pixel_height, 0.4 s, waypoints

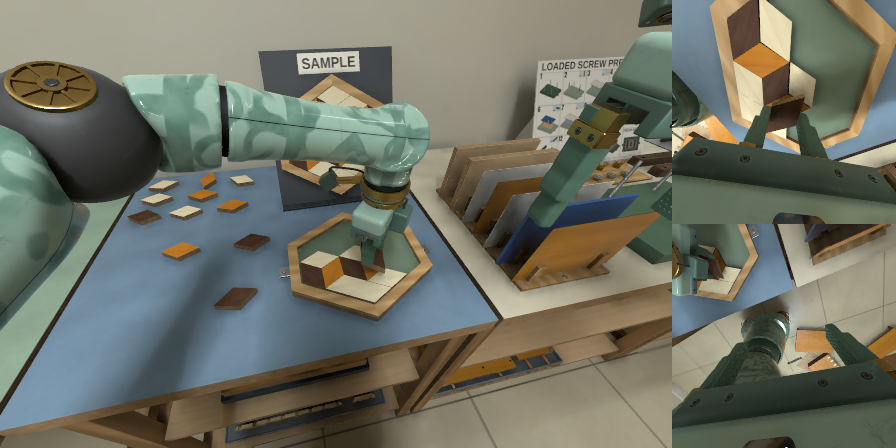R 239 141 174, 0 100 0, 100 0 7, 110. L 67 351 306, -2 100 -1, 49 2 87, 37. Base. Camera 421, 0 68 73, 100 0 0

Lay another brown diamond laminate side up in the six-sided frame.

R611206280500500500500 L392246061501478500490 B500500500
